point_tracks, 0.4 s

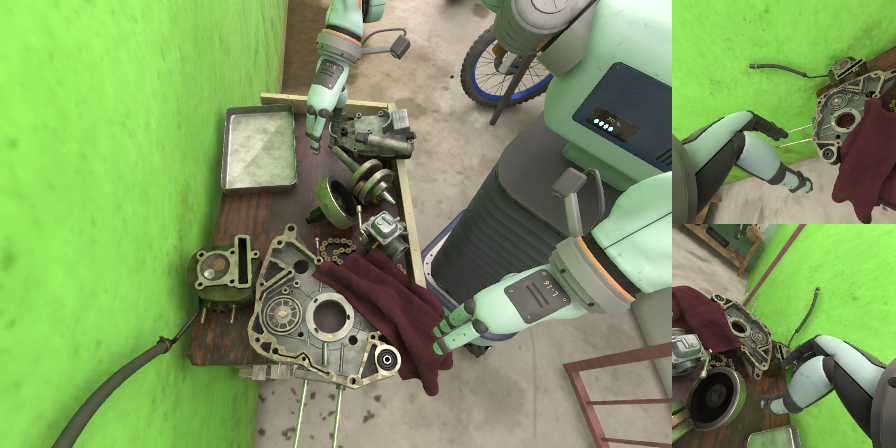R -17 -138 551, -5 59 80, -49 69 -54, 30, tips 13 9 105, 13 67 105, 5 37 63. L 146 106 376, -6 48 88, 90 -35 25, 65, tips 13 -3 106, 18 -76 108, 3 -84 105. Camera 627, 1 -48 -88
0: (326.9, 65.0, 0.455)
1: (332.2, 128.7, 0.565)
2: (316.4, 145.9, 0.538)
3: (0.013, 0.009, 0.105)
4: (0.013, 0.067, 0.105)
5: (0.005, 0.037, 0.063)
10: (530.9, 284.8, 0.271)
11: (499.4, 304.3, 0.387)
12: (437.0, 336.7, 0.366)
13: (0.013, -0.003, 0.106)
14: (0.018, -0.076, 0.108)
15: (0.003, -0.084, 0.105)

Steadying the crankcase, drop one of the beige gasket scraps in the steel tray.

0: (329.2, 127.9, 0.448)
1: (329.9, 188.2, 0.549)
2: (321.9, 205.6, 0.520)
3: (0.013, 0.015, 0.104)
4: (0.013, 0.062, 0.105)
10: (477.3, 311.3, 0.318)
11: (466.8, 329.2, 0.431)
12: (393.8, 341.7, 0.414)
13: (0.013, 0.006, 0.105)
14: (0.018, -0.084, 0.106)
15: (0.003, -0.085, 0.105)
